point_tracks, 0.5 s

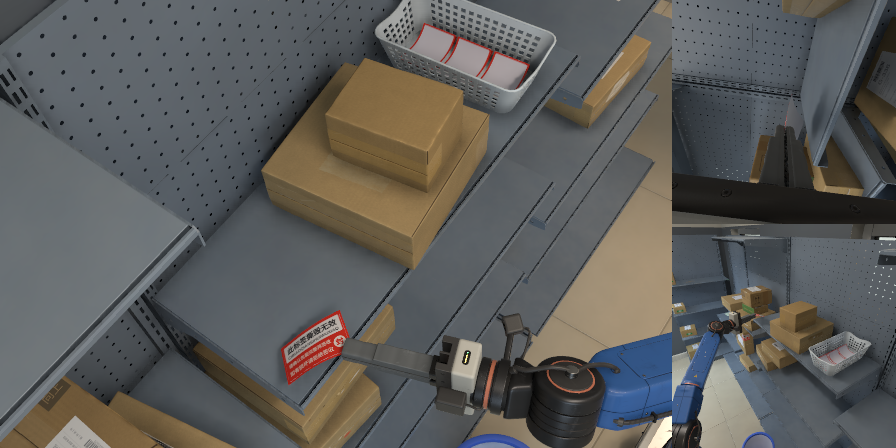R 23 167 1018, -94 -19 28, 14 55 82, 2. Camera 2279, -11 -54 -84
0: (441.0, 371.5, 0.984)
1: (351.1, 346.2, 1.009)
2: (353.0, 352.9, 1.027)

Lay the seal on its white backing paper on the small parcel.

0: (453.2, 315.0, 0.968)
1: (368.7, 273.6, 1.000)
2: (369.6, 280.9, 1.017)
